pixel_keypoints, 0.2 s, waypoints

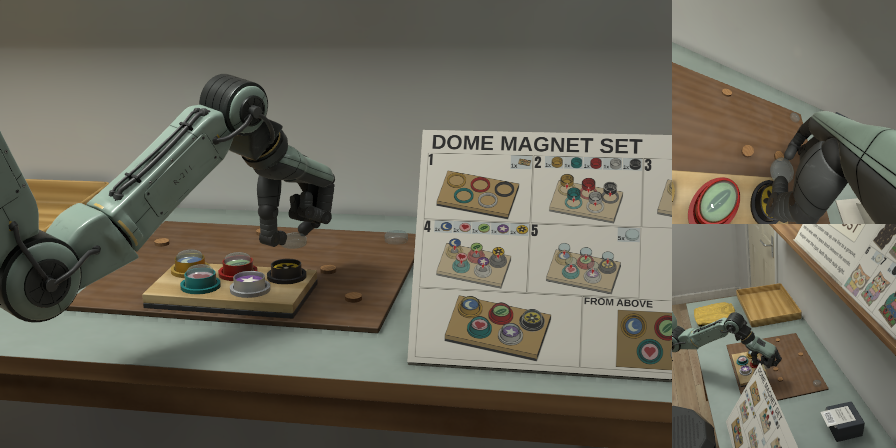R -60 24 1628, 3 94 33, 65 -27 71, 17, tips 23 30 129, 23 81 131, 8 53 76, -13 51 68. Base. Camera 622, -3 -95 -32

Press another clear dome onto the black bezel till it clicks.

R448419487446542490457535484t500507497i501492497m500500500r500500500
